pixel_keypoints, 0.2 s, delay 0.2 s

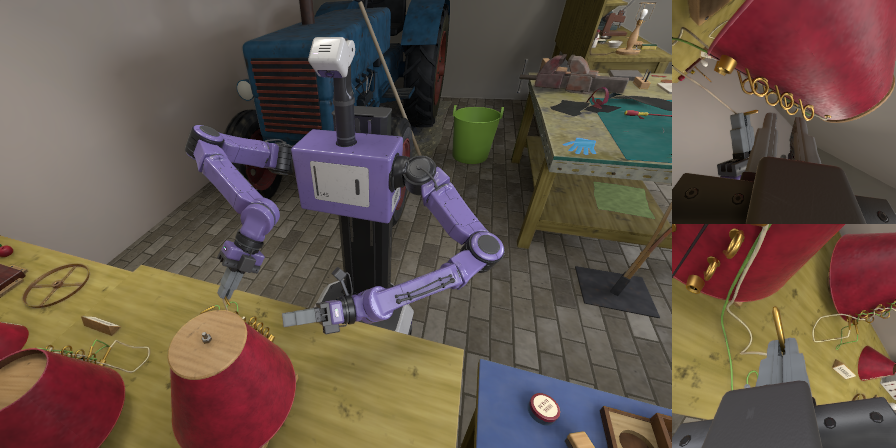R -275 169 825, -44 90 7, -71 -29 -64, 5. L -111 220 766, -98 12 -18, 16 -21 -97, 17. Base. Camera 787, -8 -79 -61

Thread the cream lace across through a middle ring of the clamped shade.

R433542486403603448400602447 L502628500 B500500500
